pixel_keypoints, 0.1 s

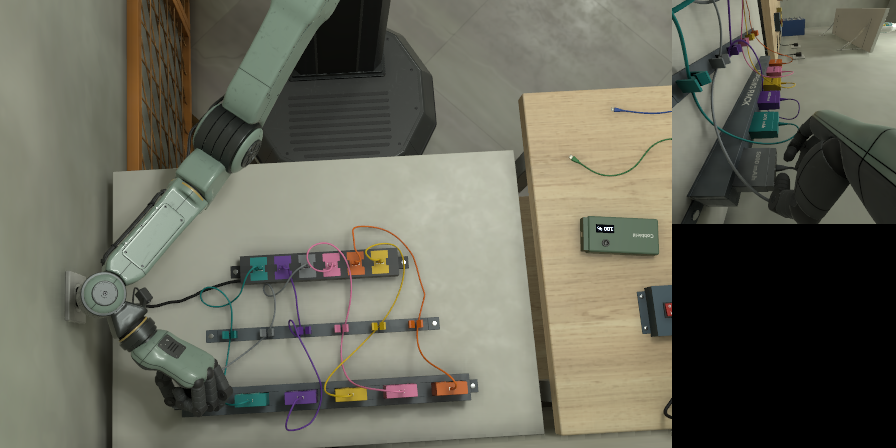R -238 320 1273, 8 90 42, 96 5 -28, 10, tips 22 36 129, 23 77 130, 8 52 88, -14 48 78. Base. Camera 2269, 0 -20 -98

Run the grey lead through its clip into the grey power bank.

R351689501353774501371777500t501497501i500499500m500500501r500500501 B500500500
